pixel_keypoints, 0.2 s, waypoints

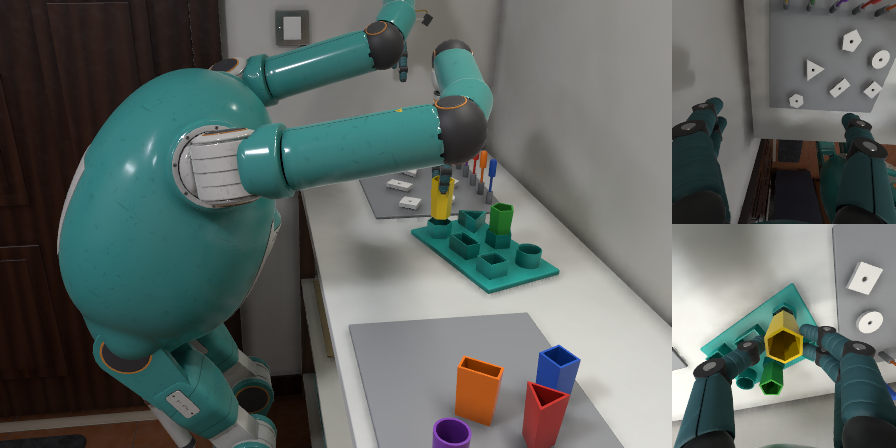R 210 -85 1214, 0 90 44, 9 -44 89, 33, tips 0 -26 145, 12 25 146, -12 25 146. L 149 -384 1533, -1 90 44, 14 43 -89, 126, tips 0 75 145, 12 -74 147, -12 -74 147. Base. Camera 1434, 1 -90 -44

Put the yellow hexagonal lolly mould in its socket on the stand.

R609366511605458516603447505t500512496i500491497m500491497 L561193500 B500500500
